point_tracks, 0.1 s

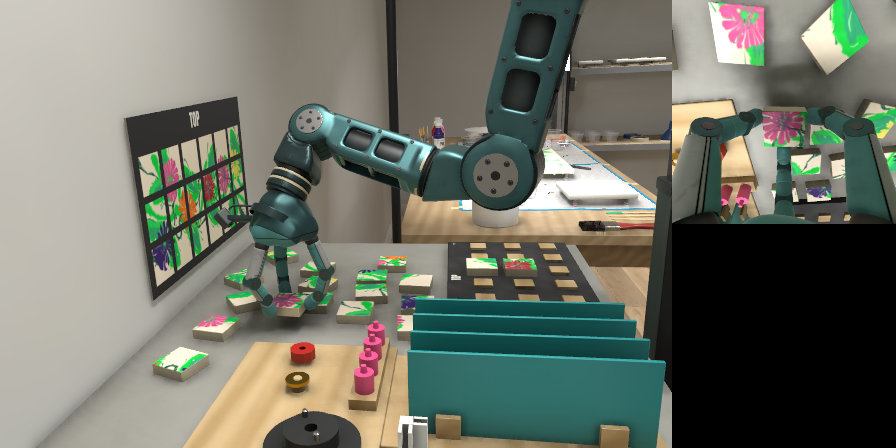R -67 109 833, 5 96 27, 71 -23 66, 50, tips 0 -35 152, 31 18 152, -26 15 151. Base. Camera 366, -5 -96 -27
0: (282.1, 218.4, 0.800)
1: (269.5, 306.1, 0.810)
2: (306.7, 290.8, 0.856)
3: (0.000, -0.035, 0.152)
4: (0.031, 0.018, 0.152)
5: (-0.026, 0.015, 0.151)
base: (0.000, 0.000, 0.000)

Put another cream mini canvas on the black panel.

0: (288.7, 197.2, 0.826)
1: (280.6, 281.0, 0.841)
2: (308.4, 270.2, 0.877)
3: (0.000, -0.021, 0.147)
4: (0.014, 0.009, 0.146)
5: (-0.015, 0.009, 0.146)
